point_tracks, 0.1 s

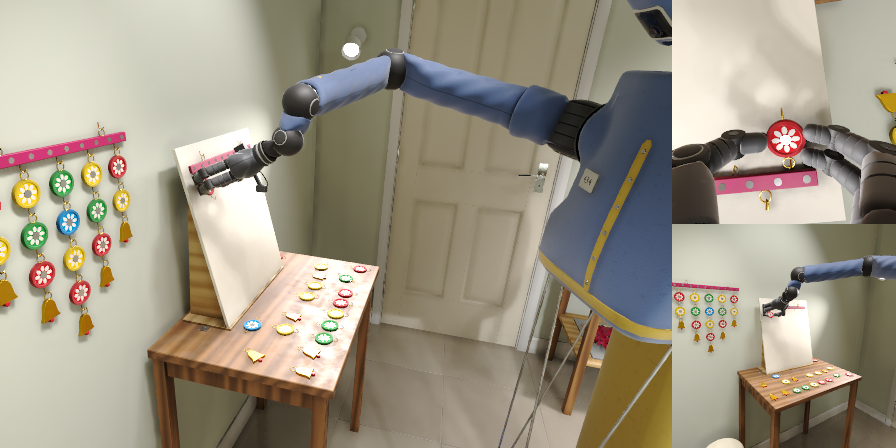R -339 -100 1163, -84 39 37, -33 17 -93, 39, tips 0 -30 159, 15 31 160, -15 31 160. Base. Camera 720, 6 -94 -35
0: (241.5, 165.2, 1.118)
1: (213.3, 184.1, 1.190)
2: (199.9, 186.1, 1.136)
3: (0.000, -0.030, 0.159)
4: (0.015, 0.031, 0.160)
5: (-0.015, 0.031, 0.160)
base: (0.000, 0.000, 0.000)

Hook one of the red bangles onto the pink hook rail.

0: (242.5, 170.8, 1.123)
1: (210.5, 185.9, 1.185)
2: (200.7, 187.2, 1.144)
3: (0.000, -0.020, 0.154)
4: (0.015, 0.023, 0.157)
5: (-0.015, 0.022, 0.157)
